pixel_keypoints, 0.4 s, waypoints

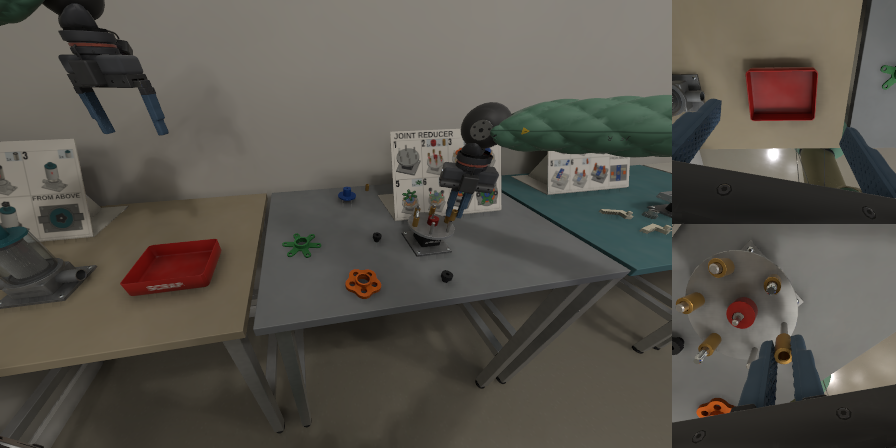R 308 -32 583, 0 81 58, 94 19 -27, 15. L -420 -200 465, -1 81 58, 100 5 -6, 110. Base. Camera 450, 0 -81 -58

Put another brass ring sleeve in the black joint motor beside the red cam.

R631419510611484506620486512 L263248500 B500500500
